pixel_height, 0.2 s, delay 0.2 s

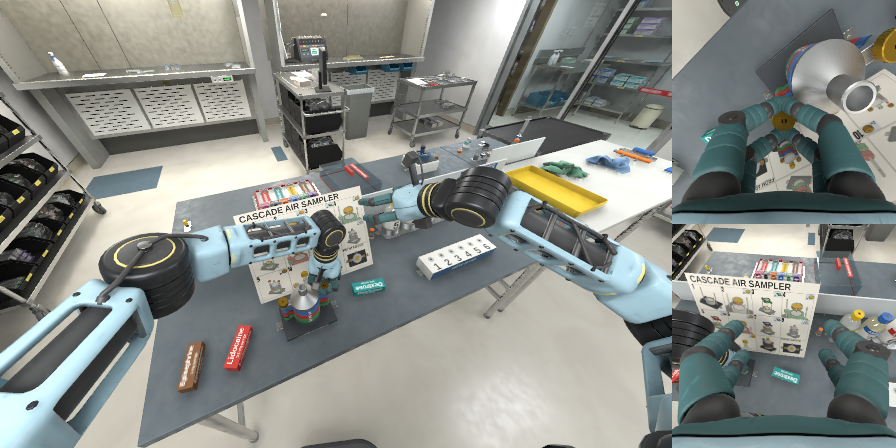R 109 317 418, -42 57 70, 86 0 51, 83, tips 19 -50 131, 19 49 131, -19 49 131, -19 -49 131. L -35 567 358, -6 100 -2, -97 -5 23, 0, tips 19 1 129, 19 -6 130, -19 -2 129, -19 5 130. Base. Camera 698, 0 68 74, 100 0 0

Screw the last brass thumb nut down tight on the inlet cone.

R382202381500500500499t500500500i500500500m500500500r500500500 L323284132492630497500t499495498i500511495m500510495r500489494 B500500500
